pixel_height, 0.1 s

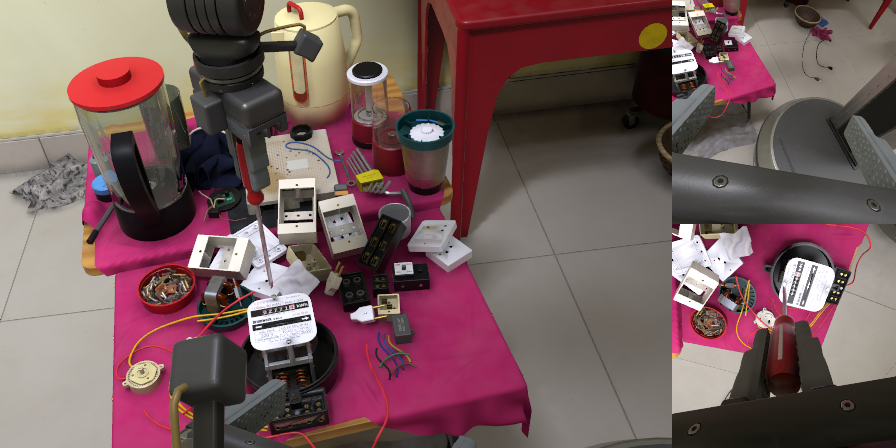R -137 503 669, 0 100 0, 61 0 -79, 20. L -19 380 250, 39 49 78, 91 -5 -42, 110. Camera 808, -6 66 75, 100 9 0

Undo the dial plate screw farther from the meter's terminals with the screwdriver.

R251173304501556501480 L359430428
